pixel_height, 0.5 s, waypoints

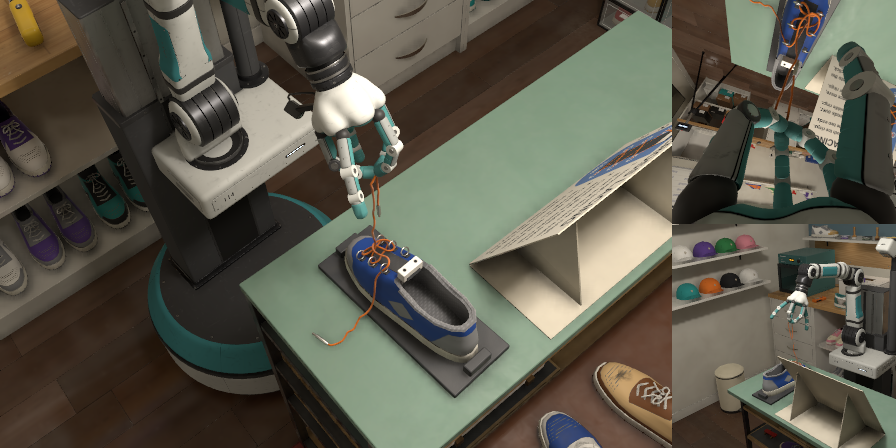R -8 802 656, 35 85 -40, 94 -31 17, 0, tips 0 -6 135, 89 -29 145, 4 4 136, -7 5 134, -89 -29 145. Base. Camera 1114, -7 81 58, 100 8 0

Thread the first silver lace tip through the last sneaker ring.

R394195304498496502500t500511490i500500500m492491492r508494493l500500500 B500500500
